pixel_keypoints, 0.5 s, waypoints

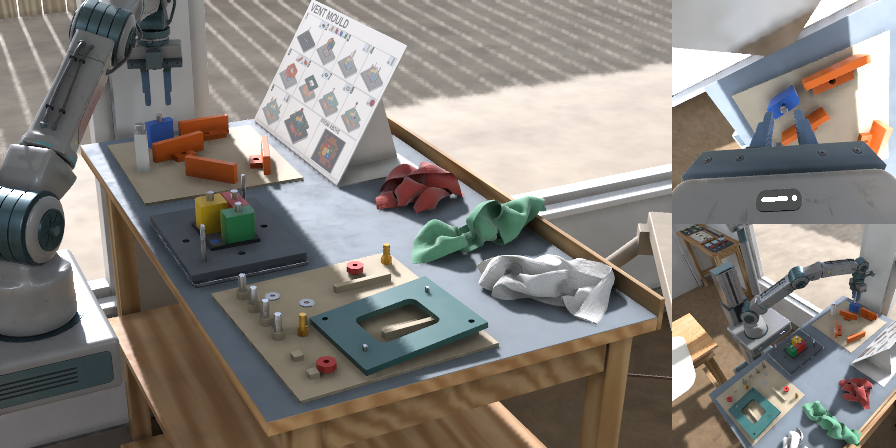R -372 -262 2226, 0 90 43, 99 -5 10, 30. Base. Camera 1674, 0 -90 -43

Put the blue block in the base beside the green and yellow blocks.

R319253507 B500500500
